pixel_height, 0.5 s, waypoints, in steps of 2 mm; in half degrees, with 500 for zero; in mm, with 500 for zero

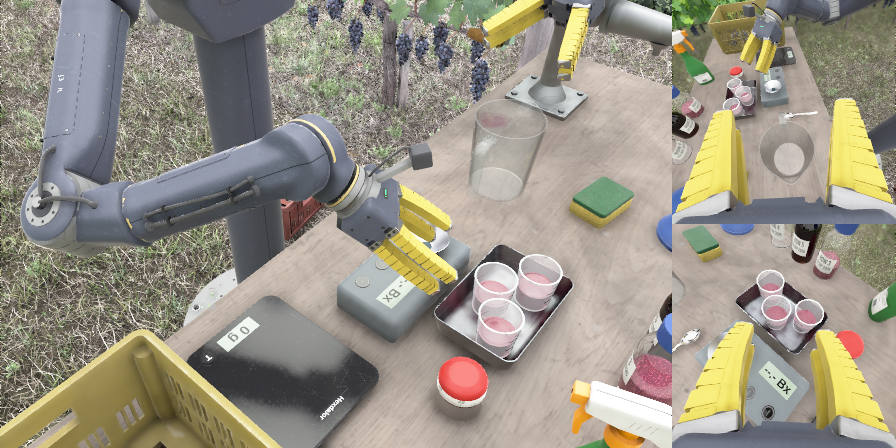R 135 588 564, 75 66 -5, -6 0 -100, 75. L 283 455 861, -66 45 -61, -69 -2 73, 110. Camera 1595, -1 69 73, 100 1 0

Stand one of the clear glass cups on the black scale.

R521249498500477504499 L520055570500500500500
